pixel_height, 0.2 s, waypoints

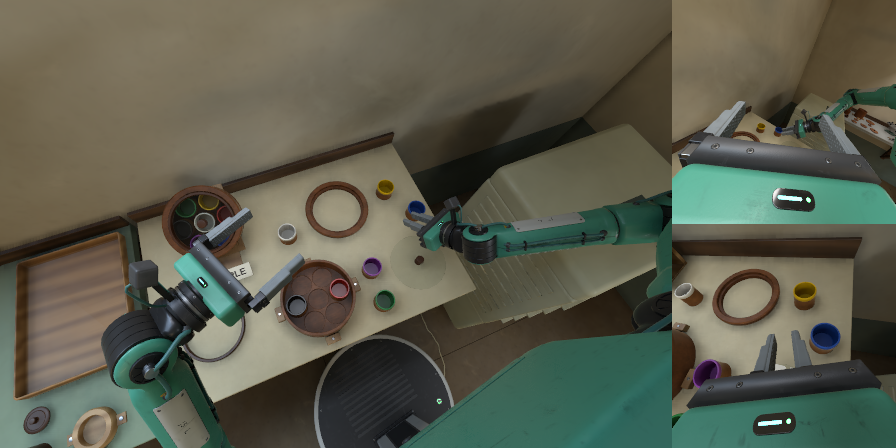R 236 770 364, -53 62 58, 74 0 67, 23. L -88 428 167, 68 7 73, 73 -13 -67, 110. Camera 871, 3 91 41, 100 -3 0

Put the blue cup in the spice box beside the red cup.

R418211096500504499500 L267238443500500500500
